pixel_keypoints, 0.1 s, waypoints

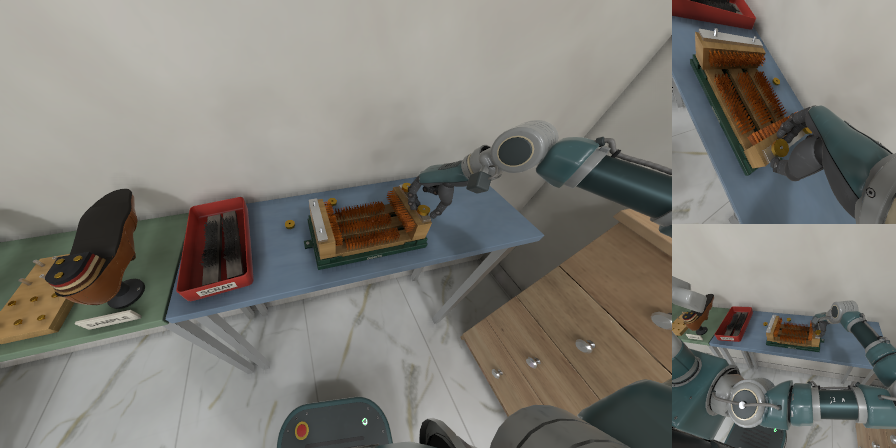R 216 -38 544, 1 67 74, -71 -51 48, 32, tips 15 23 125, 24 71 126, 6 70 125, -10 40 61, -21 39 55. Base. Camera 1300, 0 -67 -75

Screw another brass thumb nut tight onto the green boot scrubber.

R604411499597474524579475478t500500500i500500500m500500500r500500504l500500504 B500500500
